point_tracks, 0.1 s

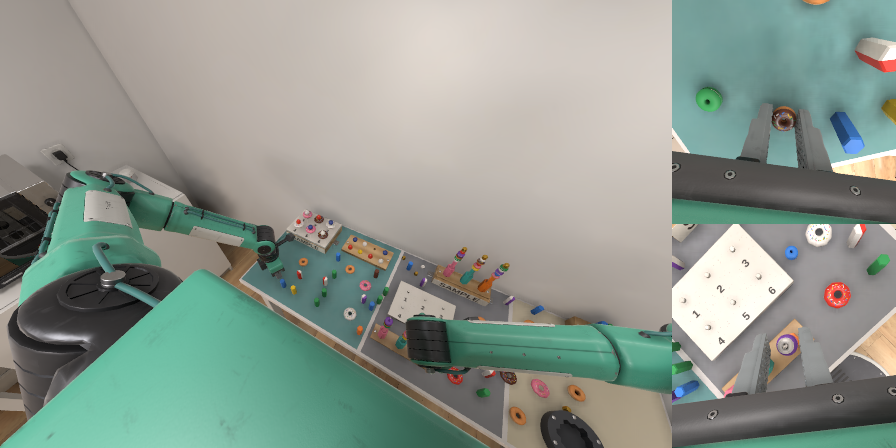R 253 302 575, 42 43 80, 44 67 -60, 27. L -226 186 861, 1 66 75, 54 63 -56, 22. Base. Camera 790, 0 -67 -75
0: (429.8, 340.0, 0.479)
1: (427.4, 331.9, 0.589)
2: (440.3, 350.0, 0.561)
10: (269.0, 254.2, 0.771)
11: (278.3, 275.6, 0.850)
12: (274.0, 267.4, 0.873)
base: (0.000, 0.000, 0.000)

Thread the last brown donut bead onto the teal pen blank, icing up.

0: (449.8, 339.7, 0.469)
1: (442.8, 332.2, 0.579)
2: (456.8, 350.6, 0.551)
10: (270.4, 249.5, 0.735)
11: (279.5, 271.5, 0.816)
12: (275.9, 264.8, 0.835)
